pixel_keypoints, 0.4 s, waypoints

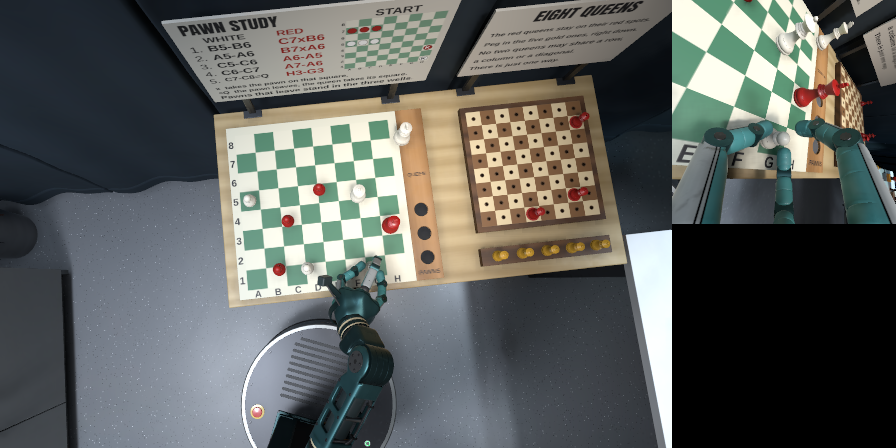R 78 97 975, 36 -63 69, 91 7 -41, 32, tips 0 -24 153, 21 12 152, -21 12 152. Base. Camera 1015, 0 -12 -99

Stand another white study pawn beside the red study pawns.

R517627500528564496542566503t500508500i493496500m507496500 B500500500
